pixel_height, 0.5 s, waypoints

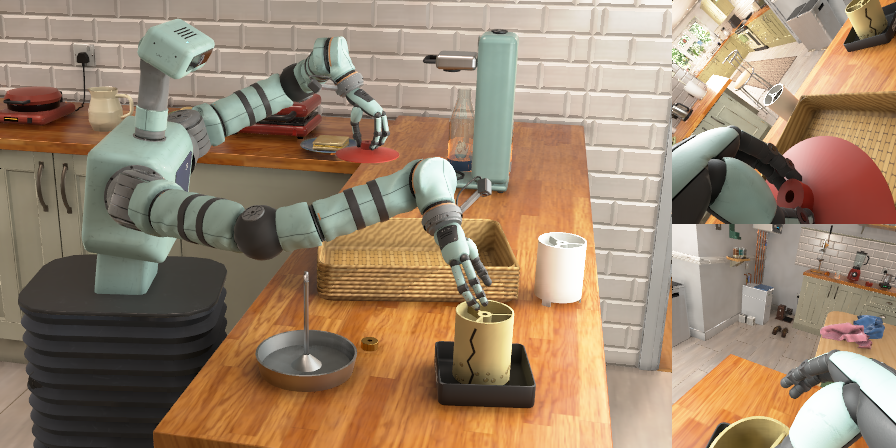R 233 570 1330, 54 83 -14, -26 0 -97, 72, tips 13 -3 104, 18 82 105, 3 81 106. L 72 483 1913, 0 100 0, -89 0 46, 20, tips 12 -20 105, 21 -51 106, 6 -53 105. Base. Camera 743, 0 33 94, 100 -1 0

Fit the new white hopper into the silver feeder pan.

R483280188500500500501t500500500i500500500m500500500 L368142260500500500485t502484496i499509497m500506498 B500500500
